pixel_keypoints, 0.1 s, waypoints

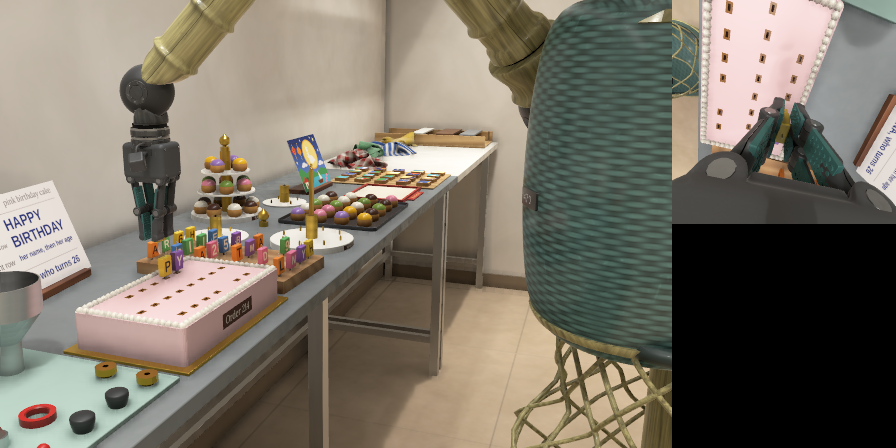R -308 7 1170, 0 97 24, -94 -8 34, 11. Base. Camera 447, 0 -97 -23

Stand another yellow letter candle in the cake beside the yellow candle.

R308403488318508489307507486 B501500500
